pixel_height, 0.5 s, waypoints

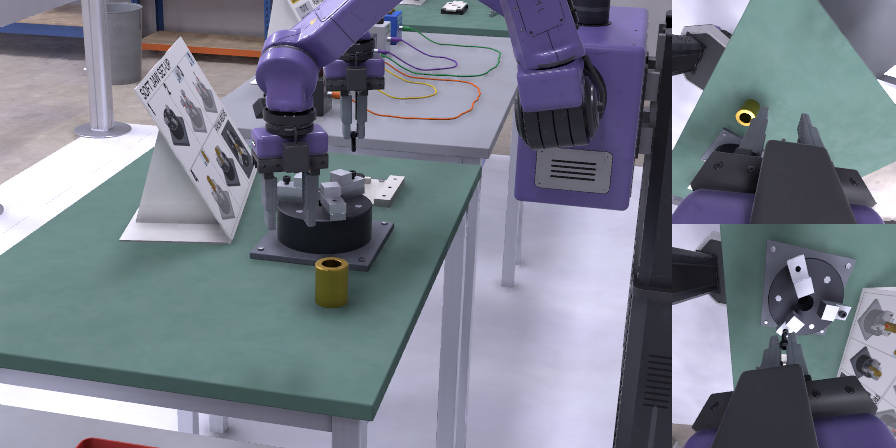R 33 515 1764, 1 100 1, -99 1 -10, 12. L -58 535 1409, 0 100 0, -96 0 -26, 44. Base. Camera 708, 0 36 93, 100 -1 0

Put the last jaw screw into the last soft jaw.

R334168153499481501488 L289216173500500500500 B500500500
